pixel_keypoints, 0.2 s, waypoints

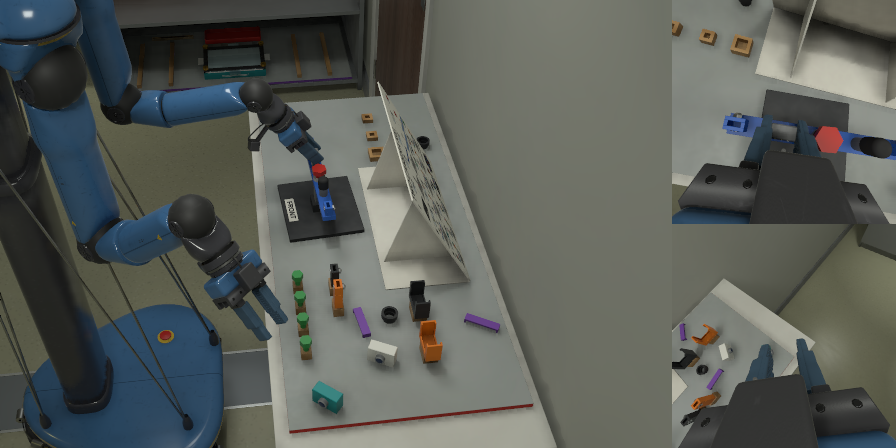R -109 169 1332, 55 80 22, -59 56 -58, 33. L -50 -169 1910, 57 52 64, 19 68 -71, 31. Base. Camera 1348, 0 -72 -70

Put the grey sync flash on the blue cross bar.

R394565501 L449353503480406505477391501 B500500500
